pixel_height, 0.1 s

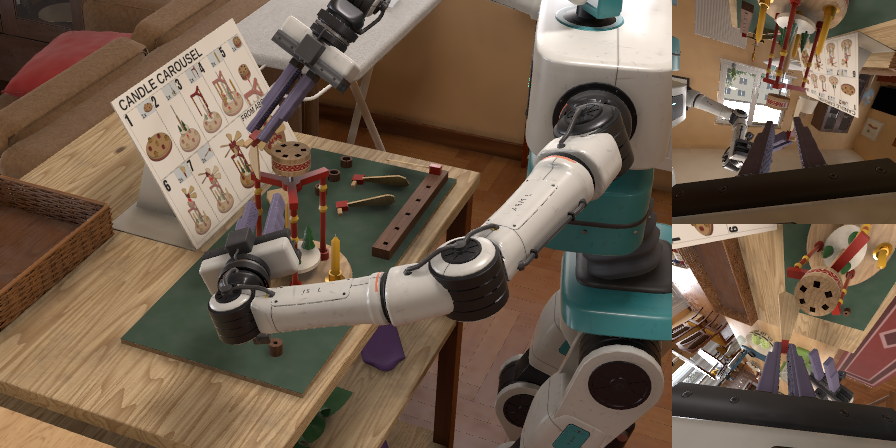R -112 784 1511, -60 72 -35, 76 38 -52, 11. L -102 856 1403, 9 -1 100, -92 38 9, 32. Base. Camera 1109, 0 53 85, 100 0 0

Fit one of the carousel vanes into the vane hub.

R261127323523480508496 L264207253500500500500
